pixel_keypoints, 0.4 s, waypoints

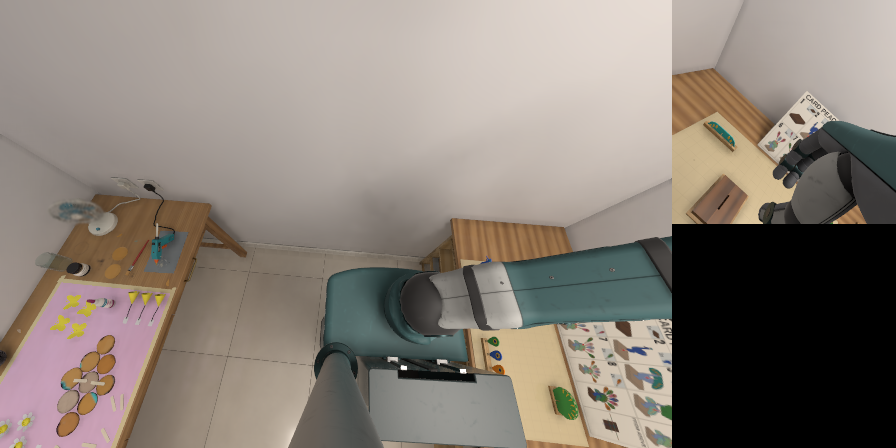R 621 254 712, 2 38 92, 100 4 -4, 28, tips 15 25 124, 21 68 125, 4 69 126. Base. Head 3 65. Camera 1866, 0 -43 -90

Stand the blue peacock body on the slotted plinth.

R734617500689620500708622500t500500500i500500500m500500500 B615500496
